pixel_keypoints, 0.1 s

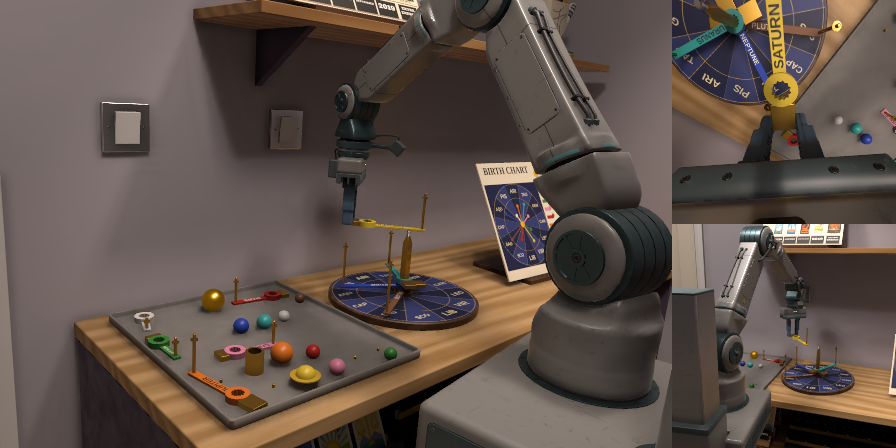R 25 -14 1130, -7 97 22, -14 21 -97, 25. Base. Camera 423, 6 -97 -22

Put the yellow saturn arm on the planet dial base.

R543397533539483522537485544 B500500500
